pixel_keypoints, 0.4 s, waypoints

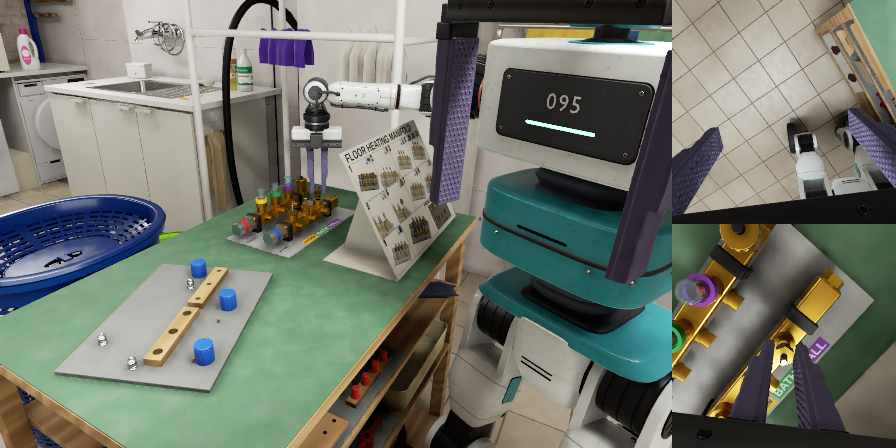R -50 -98 1283, 0 91 41, 100 0 0, 20. L 124 -5 313, -1 91 40, -55 -34 76, 128. Base. Camera 1328, 1 -91 -41

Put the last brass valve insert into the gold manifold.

R480390505476453505487453505 L720194500 B500500500
